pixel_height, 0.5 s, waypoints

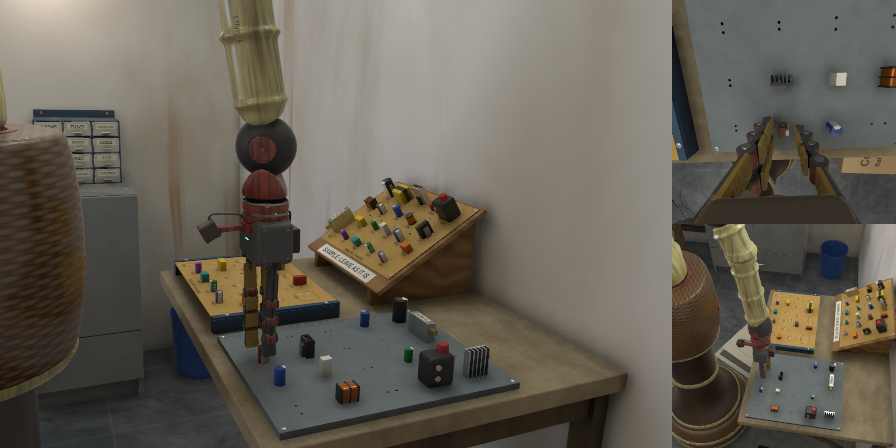R -90 372 844, 0 100 0, 42 0 -91, 27. Camera 412, 1 23 97, 100 -4 0

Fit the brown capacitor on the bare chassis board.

R263345025500500500481
